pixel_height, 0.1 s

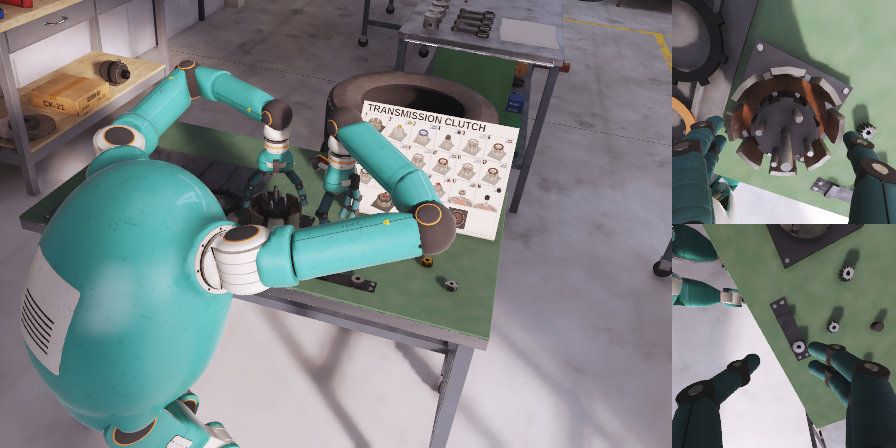R 64 774 1129, 1 100 1, 63 -1 77, 52, tips 0 -35 145, 12 34 146, -12 35 147. L -86 855 1321, 0 100 -1, 100 0 9, 126, tips 0 75 145, 12 -74 146, -12 -74 146. Base. Camera 945, 5 57 82, 100 -8 0

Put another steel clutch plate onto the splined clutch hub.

R336220171500500500499t500500500i500501500m500500500 L274196097t500500500i500501500m500500500 B500500500
